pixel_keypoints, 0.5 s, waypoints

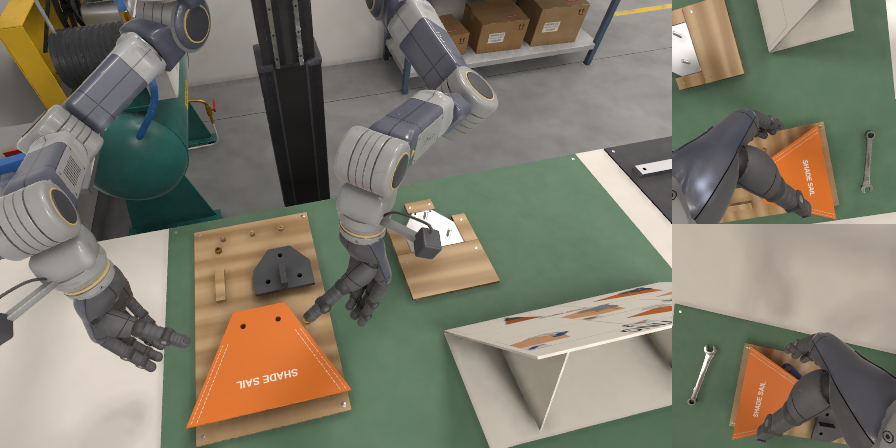R -232 173 573, 76 56 34, -62 44 65, 96, tips 15 -12 123, 21 106 124, 4 106 125, -13 107 122, -28 104 102. L 4 129 599, -55 81 20, -59 -20 -78, 96, tips 15 12 123, 21 -106 124, 4 -106 125, -13 -107 122, -28 -104 102. Base. Camera 699, -3 -62 -78

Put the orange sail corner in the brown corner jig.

R245625504343677514318703494t500512501i500488501m500488500r500487500l500491505 L549536502479635515520638492t500489501i500512501m500512500r500513500l500509505 B500500500
